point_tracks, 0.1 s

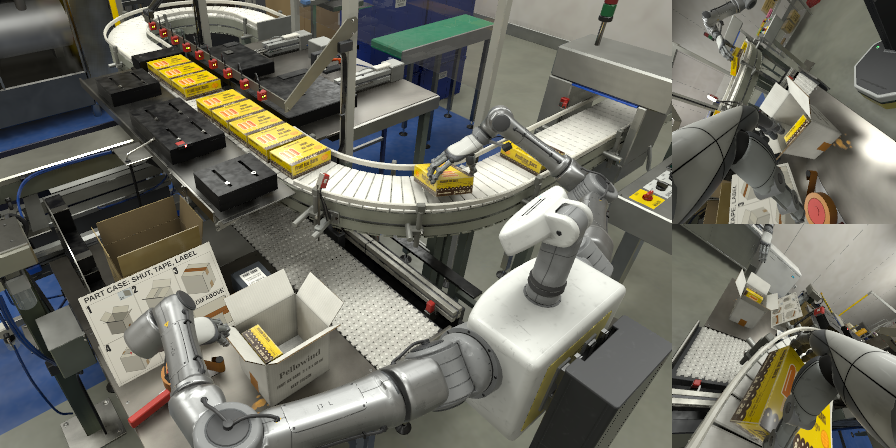R 378 -146 1643, -8 73 68, -97 11 -24, 104, tips 8 -17 128, 26 125 126, 7 124 128, -11 123 125. L -322 307 1220, -22 57 79, -79 37 -49, 104, tips 9 10 133, 25 -112 135, 6 -113 135, -11 -113 131. Base. Camera 1362, 1 -78 -62
0: (461.5, 146.7, 1.561)
1: (469.5, 176.0, 1.657)
2: (434.5, 179.3, 1.628)
3: (0.008, -0.017, 0.128)
4: (0.026, 0.125, 0.126)
5: (0.007, 0.124, 0.128)
6: (-0.011, 0.123, 0.125)
10: (201.6, 331.0, 1.126)
11: (176.4, 364.5, 1.190)
12: (223.7, 338.8, 1.251)
13: (0.009, 0.010, 0.133)
14: (0.025, -0.112, 0.135)
15: (0.006, -0.113, 0.135)
16: (-0.011, -0.113, 0.131)
base: (0.000, 0.000, 0.000)

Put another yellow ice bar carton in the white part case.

0: (459.1, 141.4, 1.553)
1: (469.8, 175.1, 1.632)
2: (432.3, 175.0, 1.617)
3: (0.006, 0.017, 0.133)
4: (0.024, 0.111, 0.130)
5: (0.007, 0.114, 0.130)
6: (-0.011, 0.115, 0.128)
10: (201.7, 331.3, 1.124)
11: (176.5, 364.8, 1.188)
12: (223.9, 339.0, 1.249)
15: (0.007, -0.113, 0.135)
